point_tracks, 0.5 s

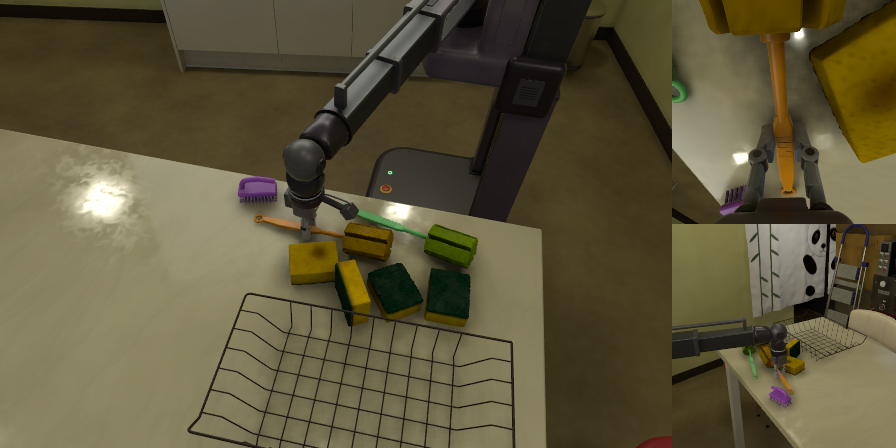R -56 11 1002, 0 63 77, -36 72 -59, 16. Camera 801, 0 -63 -77
0: (305.2, 188.5, 0.910)
1: (311.3, 222.1, 1.013)
2: (304.5, 234.6, 0.992)

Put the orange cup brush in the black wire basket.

0: (304.0, 170.4, 0.873)
1: (308.9, 209.9, 0.972)
2: (305.0, 216.9, 0.960)
